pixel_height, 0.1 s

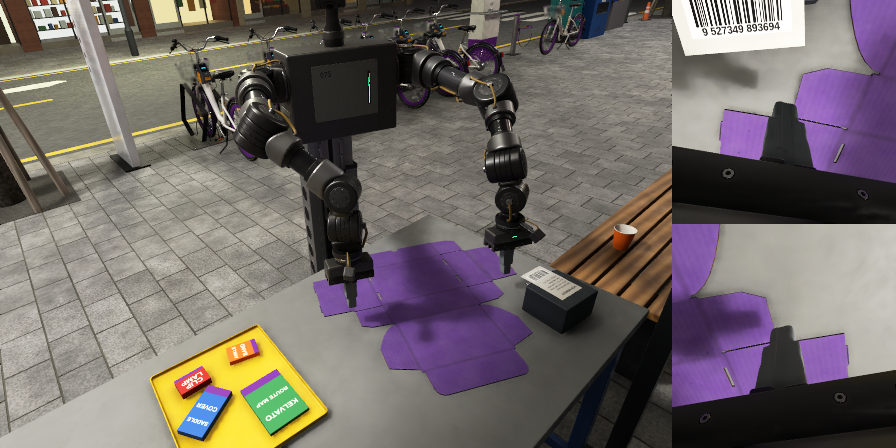R -6 688 810, 2 100 -9, -97 0 -24, 0. L 406 689 914, 2 100 -8, -97 0 -25, 0. Base. Camera 747, -3 50 87, 100 7 0

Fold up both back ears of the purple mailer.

R351303053 L504269052500500500501 B500500500
